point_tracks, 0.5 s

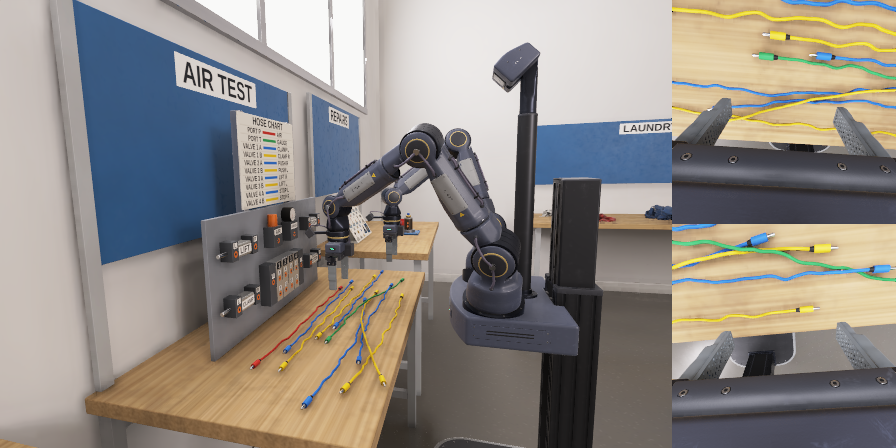R 214 118 1516, 3 99 14, 30 -14 94, 110. L 10 169 1192, 3 99 14, 30 -14 94, 110. Base. Camera 511, -3 -99 -14
0: (390.8, 222.9, 1.499)
1: (388.1, 257.7, 1.455)
2: (393.8, 250.5, 1.577)
10: (337.2, 239.8, 1.176)
11: (344.2, 273.5, 1.253)
12: (331.6, 285.4, 1.131)
base: (0.000, 0.000, 0.000)

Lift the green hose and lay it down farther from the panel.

0: (390.4, 223.1, 1.503)
1: (387.7, 257.8, 1.457)
2: (393.4, 250.7, 1.580)
10: (336.8, 239.9, 1.179)
11: (343.9, 273.5, 1.256)
12: (331.2, 285.2, 1.133)
base: (0.056, -0.020, 0.007)
